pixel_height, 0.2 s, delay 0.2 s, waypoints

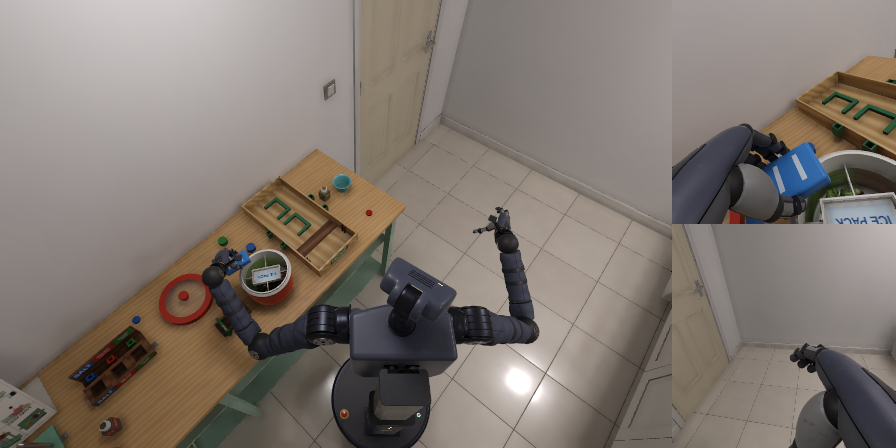R 565 1267 827, -36 74 56, 76 -12 64, 96, tips 15 -26 115, 21 120 115, 4 120 117, -12 120 113, -28 117 92. L -462 1260 655, 27 94 23, 49 7 -87, 51, tips 17 -21 127, 24 -88 128, 2 -87 130, -17 -86 124, -30 -95 107. Base. Camera 1501, -4 84 55, 100 5 0

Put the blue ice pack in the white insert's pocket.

R485220233t500500500i500500501m500500500r499500501l500500500 L248262226496516506486t498483497i500505500m501506500r500506499l502499500 B500500500
